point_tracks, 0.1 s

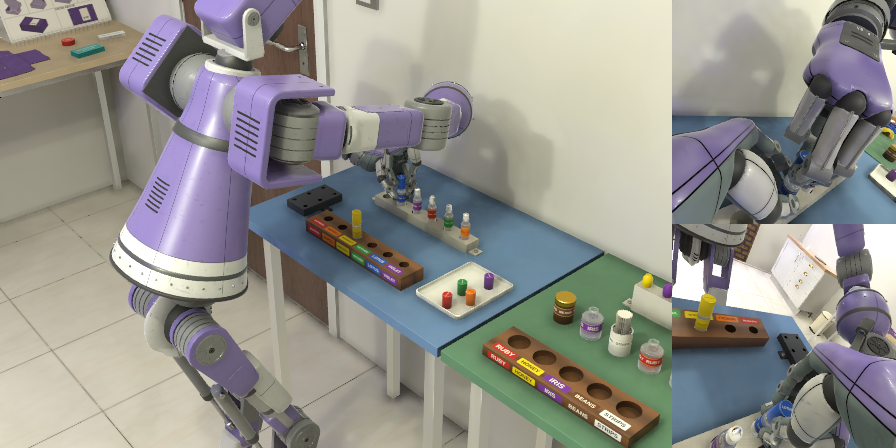R 156 -106 2049, 3 86 51, -99 -5 15, 11, tips 14 33 123, 24 59 125, 6 60 125, -11 43 56. L 157 -73 2076, 26 86 -43, -96 17 -23, 14, tips 15 -31 124, 24 -60 125, 6 -60 125, -10 -42 56. Base. Camera 1868, -3 -86 -51
0: (401.2, 132.0, 1.988)
1: (407.4, 178.5, 2.047)
2: (394.2, 178.0, 2.051)
3: (0.014, 0.033, 0.123)
4: (0.024, 0.059, 0.125)
5: (0.006, 0.060, 0.125)
6: (-0.011, 0.043, 0.056)
10: (386.2, 151.4, 2.127)
11: (393.7, 193.9, 2.072)
12: (407.0, 191.6, 2.079)
13: (0.015, -0.031, 0.124)
14: (0.024, -0.060, 0.125)
15: (0.006, -0.060, 0.125)
16: (-0.010, -0.042, 0.056)
base: (0.000, 0.000, 0.000)

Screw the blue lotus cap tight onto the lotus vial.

0: (401.2, 132.2, 1.987)
1: (405.2, 179.0, 2.045)
2: (397.1, 177.7, 2.052)
3: (0.016, 0.056, 0.115)
4: (0.021, 0.047, 0.121)
5: (0.006, 0.050, 0.120)
10: (386.1, 151.4, 2.127)
11: (396.2, 193.4, 2.073)
12: (404.2, 192.1, 2.078)
13: (0.016, -0.041, 0.121)
14: (0.023, -0.053, 0.123)
15: (0.006, -0.054, 0.123)
